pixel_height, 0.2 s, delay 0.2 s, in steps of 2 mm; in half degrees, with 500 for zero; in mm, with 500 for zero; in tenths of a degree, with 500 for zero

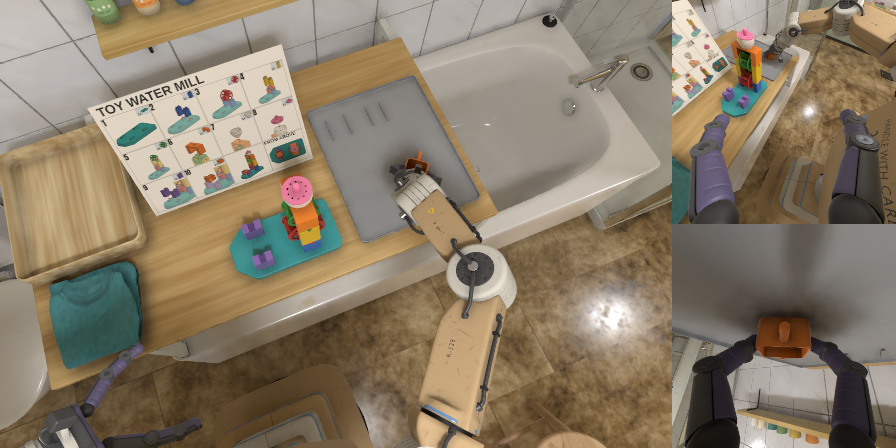R 199 999 480, 19 77 62, -96 0 29, 49, tips 0 -34 145, 0 32 146. L -250 665 -20, 66 52 54, 71 -21 -67, 126, tips 0 75 146, 0 -74 147. Base. Camera 1880, 0 95 32, 100 0 0

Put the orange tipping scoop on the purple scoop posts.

R422181450500500500485t500535486i500450475 L160386607 B500500500
